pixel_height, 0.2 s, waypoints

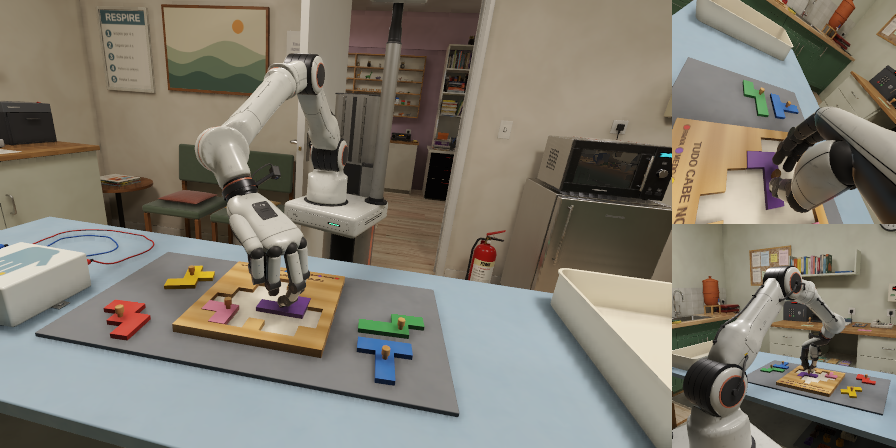R -83 342 582, 4 100 2, 75 -2 -66, 19, tips 21 46 177, 34 87 178, 9 86 177, -14 58 88, -30 56 80. Base. Camera 404, 2 32 95, 100 -7 0

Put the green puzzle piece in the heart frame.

R288282081500498500502t500499500i500501500m500502500r500500503l500501503 B500500500
